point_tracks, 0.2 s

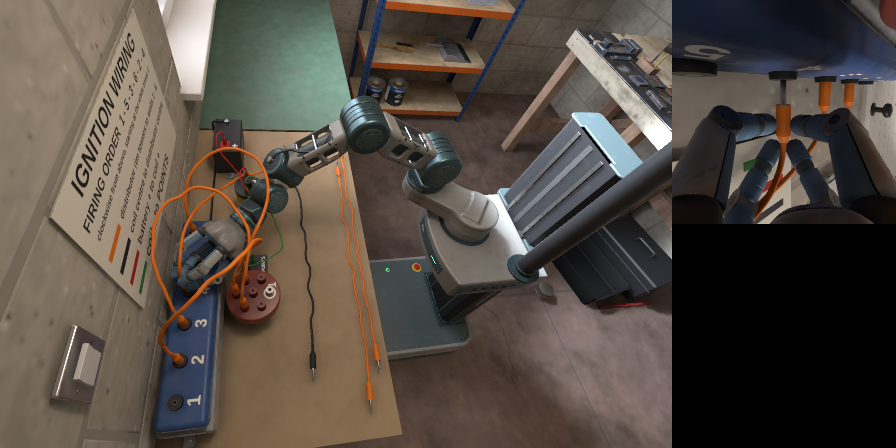R -332 116 737, -66 70 -27, 51 14 -85, 21, tips 0 -24 157, 22 0 158, 0 16 157, -17 0 158. Base. Camera 1715, 14 -54 -83
0: (224.3, 236.8, 0.770)
1: (182.1, 273.3, 0.755)
2: (184.4, 278.5, 0.719)
3: (0.000, -0.024, 0.157)
4: (0.022, 0.000, 0.158)
5: (0.000, 0.016, 0.157)
6: (-0.017, 0.000, 0.158)
base: (0.000, 0.000, 0.000)

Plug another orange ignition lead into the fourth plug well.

0: (224.3, 236.8, 0.770)
1: (182.2, 273.5, 0.752)
2: (184.2, 278.2, 0.721)
4: (0.020, 0.000, 0.157)
5: (0.000, 0.011, 0.157)
6: (-0.010, 0.000, 0.157)
